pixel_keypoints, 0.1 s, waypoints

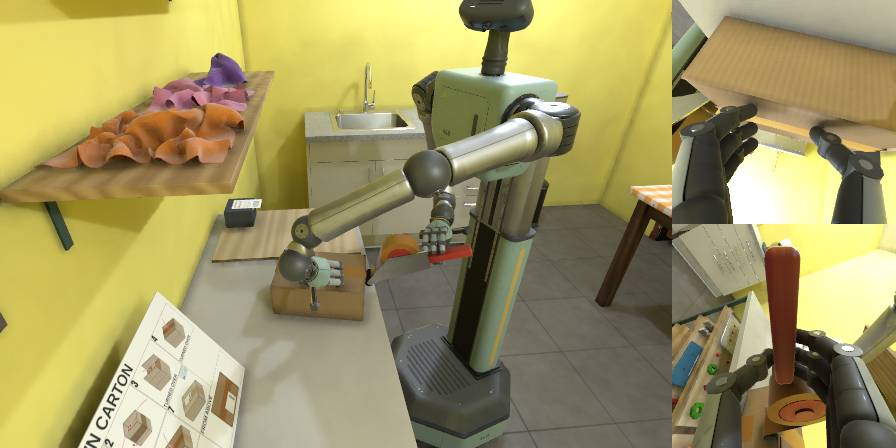R 277 87 1060, -32 50 -81, -24 -87 -44, 16, tips 0 -17 145, 23 17 147, 0 16 146, -23 15 146. L -35 148 1057, 24 25 94, -97 11 21, 60, tips 0 39 144, 23 -38 146, 0 -38 146, -23 -38 147. Base. Camera 786, -1 -87 -50

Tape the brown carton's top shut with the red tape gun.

R601515503597552499596542505t500528485i500482493m500485494r500484493 L474573503471584504502580502t500510501i500506500m500500501r500500500 B500500500
